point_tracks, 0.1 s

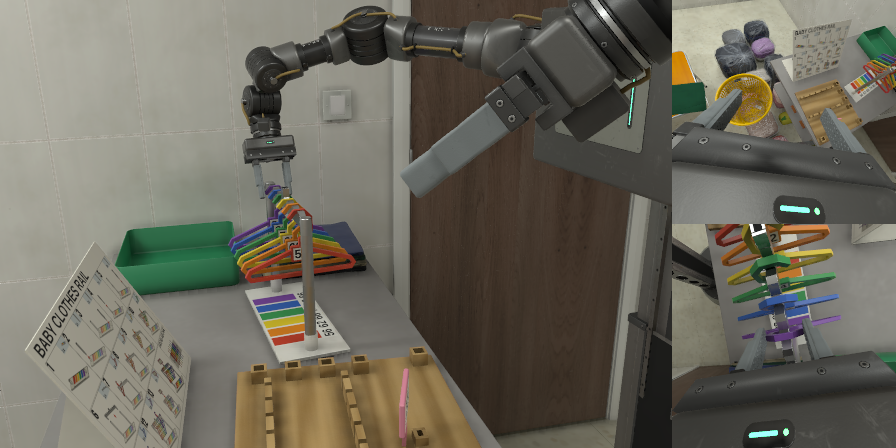R -135 -72 1418, 15 98 -9, -95 12 -29, 49. L 81 -49 457, -67 53 51, 42 -29 86, 110. Base. Camera 1472, -3 -95 -30
0: (266.6, 138.2, 1.429)
1: (289.5, 189.0, 1.428)
2: (259.0, 192.4, 1.408)
10: (596.7, 40.6, 0.396)
11: (470.5, 138.8, 0.513)
12: (420.9, 174.8, 0.401)
base: (0.000, 0.000, 0.000)

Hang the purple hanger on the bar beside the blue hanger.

0: (266.6, 138.2, 1.429)
1: (294.9, 188.4, 1.432)
2: (253.4, 193.0, 1.405)
10: (596.6, 40.9, 0.396)
11: (470.4, 139.0, 0.513)
12: (420.8, 175.1, 0.401)
